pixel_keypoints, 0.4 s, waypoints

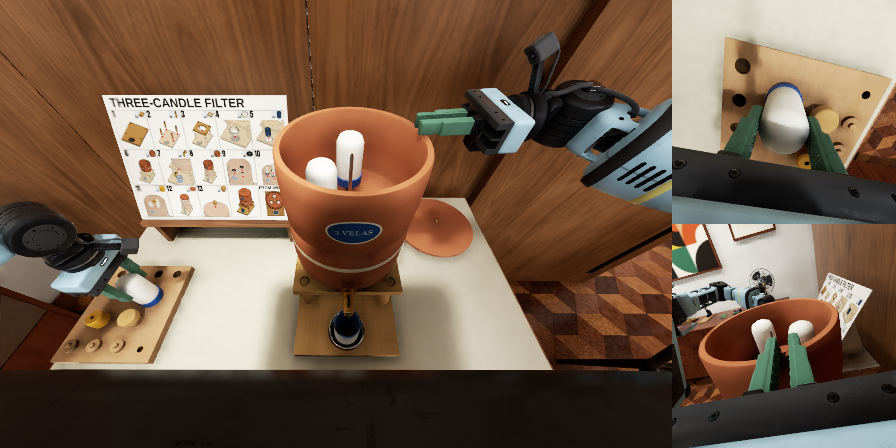R 136 -153 341, -100 5 3, -2 -78 63, 12. L -462 138 507, 1 63 78, -1 78 -63, 47. Base. Head 0 51. Camera 555, 0 -63 -78

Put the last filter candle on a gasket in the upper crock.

R666344507590360509584346509 L228522395276590421291553411
